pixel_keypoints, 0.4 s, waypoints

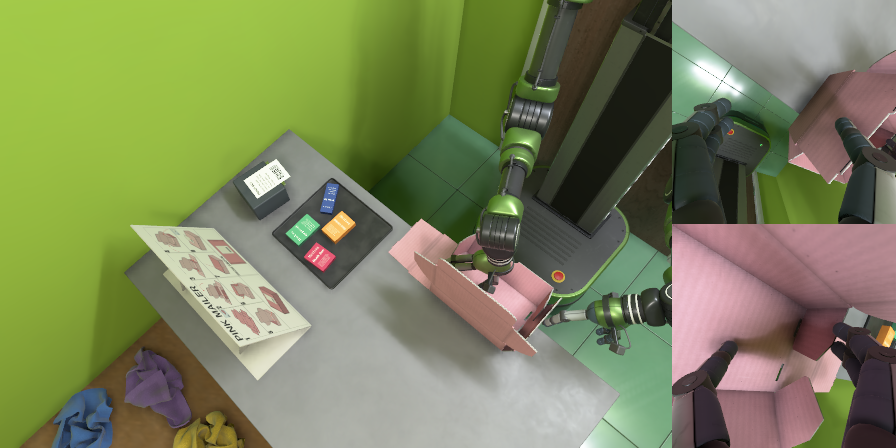R 321 138 1291, -42 42 81, -89 -36 -27, 105, tips 0 -62 146, 12 60 147, -12 61 147. L 542 238 1147, -22 46 86, -96 -26 -11, 115, tips 0 67 145, 12 -65 146, -12 -65 147. Base. Camera 1304, -12 -43 -90

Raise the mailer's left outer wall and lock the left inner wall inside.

R656558514645595516601568510t500478492i500492502m500499500 L763627501699640501755645511t500503500i500499500m500498500 B500500500
